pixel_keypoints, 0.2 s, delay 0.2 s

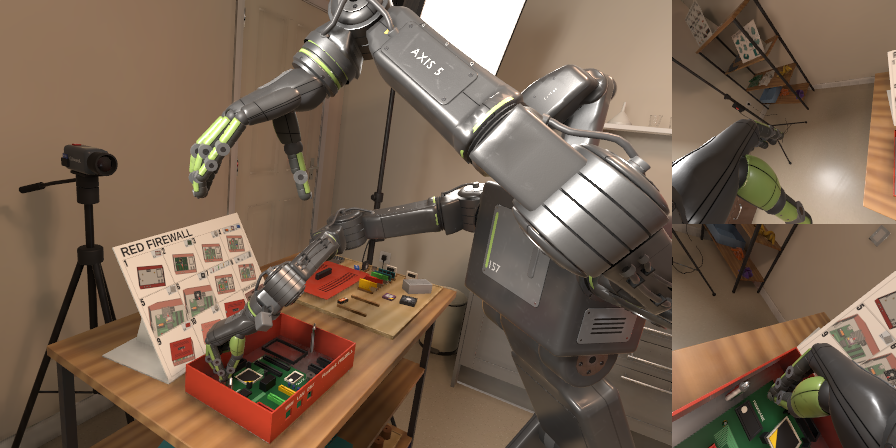R -223 299 825, -10 96 24, -99 -11 0, 0, tips 14 42 125, 24 47 125, 6 49 124, -10 42 56, -22 42 51. L -94 -43 483, -11 96 25, 97 4 26, 96, tips 15 12 123, 21 -106 124, 4 -106 125, -13 -107 122, -28 -104 102. Base. Camera 568, 11 -96 -25

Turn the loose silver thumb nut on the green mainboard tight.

R391646499390730490386722508t502513496i498495498m500496498r500500500l500500500 L424284499467449499366441499 B500500500
